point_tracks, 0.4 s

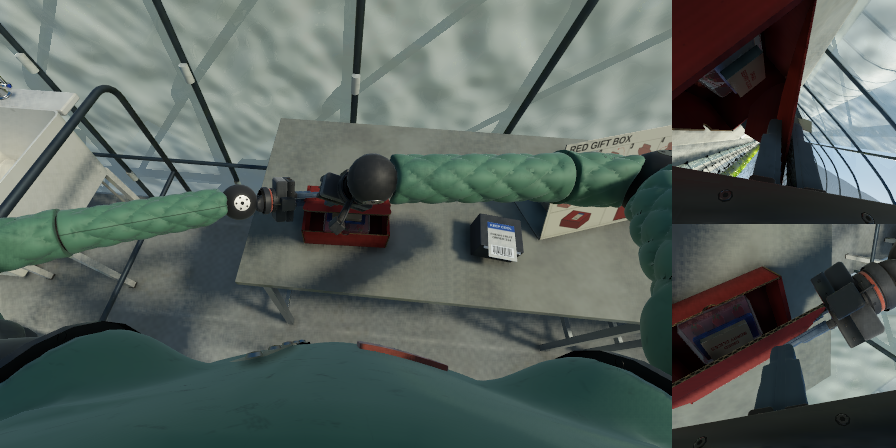R -14 -55 709, -37 11 92, -91 -26 -34, 0. L -55 -73 826, 89 -9 45, 10 -92 -38, 7. Base. Head 3 60. Camera 831, 0 -50 -87
0: (350.0, 189.4, 0.598)
1: (332.8, 201.4, 0.712)
2: (325.2, 199.0, 0.705)
10: (273.3, 199.2, 0.772)
11: (315.8, 192.1, 0.821)
12: (315.1, 201.3, 0.831)
base: (0.000, 0.000, 0.000)
head: (0.056, 1.042)

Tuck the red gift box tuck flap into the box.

0: (342.5, 210.7, 0.624)
1: (327.0, 218.9, 0.738)
2: (319.6, 216.8, 0.731)
10: (272.9, 199.2, 0.772)
11: (315.3, 193.4, 0.823)
12: (314.8, 200.2, 0.831)
head: (0.054, 1.041)
